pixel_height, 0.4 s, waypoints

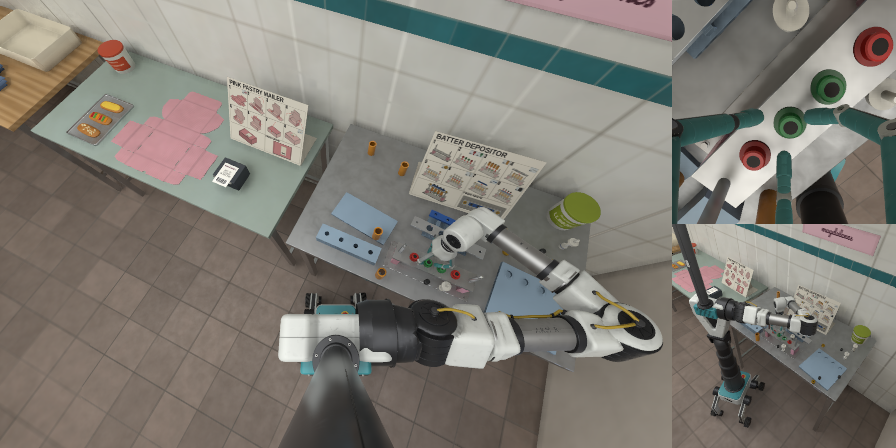R 350 984 238, 1 100 -1, -16 -1 -99, 44, tips 0 -29 199, 24 14 199, -24 14 199. Base. Head 0 69. Camera 1095, -1 93 36, 100 1 0

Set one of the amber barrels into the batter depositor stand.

R416230121501500500504t500498500i502501500m498501500 B500500500
